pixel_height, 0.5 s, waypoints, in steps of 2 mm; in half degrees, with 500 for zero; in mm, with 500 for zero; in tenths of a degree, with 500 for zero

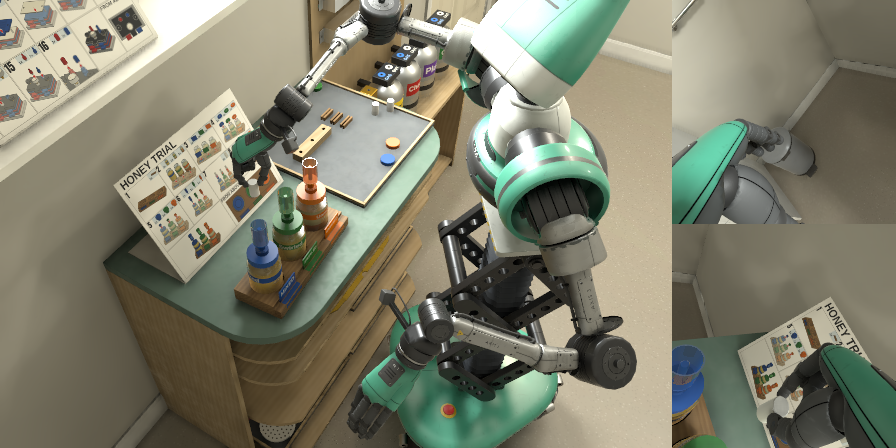R -193 1021 1042, 0 100 0, -99 0 -15, 8, tips 15 31 124, 15 63 126, 6 45 62, -10 43 56, -22 42 51. L 71 1113 551, 1 100 -1, 79 0 61, 96, tips 15 12 123, 21 -106 124, 4 -106 125, -12 -107 122, -28 -104 102. Base. Camera 2083, 0 74 67, 100 1 0

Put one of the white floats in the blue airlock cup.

R254203547500474500492t501512497i502488497m500500500r500500500l501499501 L377403485 B500500500
